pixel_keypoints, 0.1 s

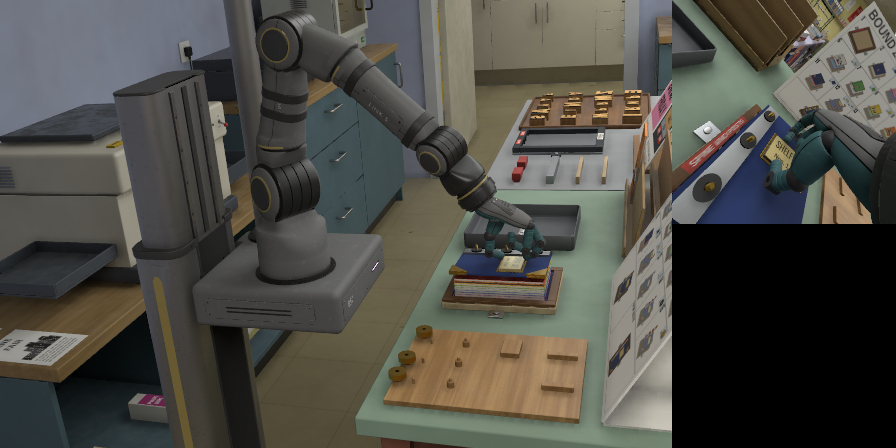R 288 60 1318, 10 94 34, 94 2 -33, 18, tips 14 18 91, 14 59 92, 5 38 53. Base. Camera 588, -10 -94 -34

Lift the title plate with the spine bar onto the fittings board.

R674436496668543495683543498t501507497i501492497m500500500 B500500500
